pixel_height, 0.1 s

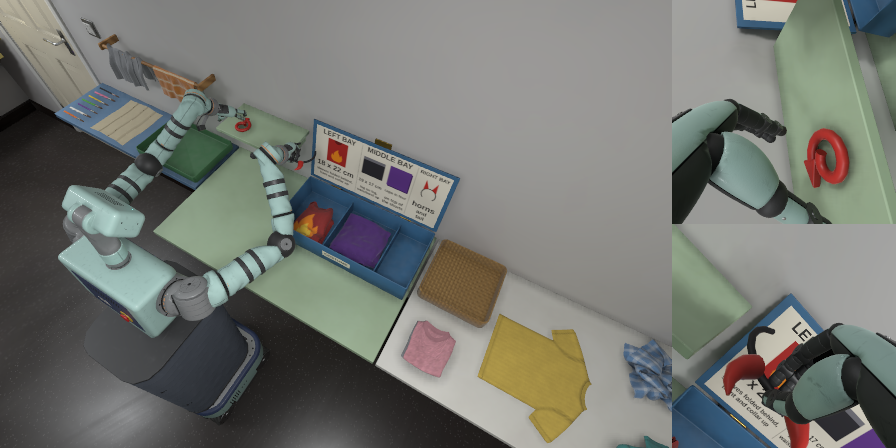R -156 1002 964, 13 97 23, 49 -26 83, 3, tips 13 32 104, 17 49 104, 3 48 105. L -412 989 1172, -9 84 54, -99 0 -17, 81, tips 12 10 103, 18 -85 105, 3 -90 105. Base. Camera 1385, 0 83 56, 100 -1 0

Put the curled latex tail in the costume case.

R293159382500500500497t500510496i501494498m500496498 L232118396500500500499t500500500i500497499m500500500
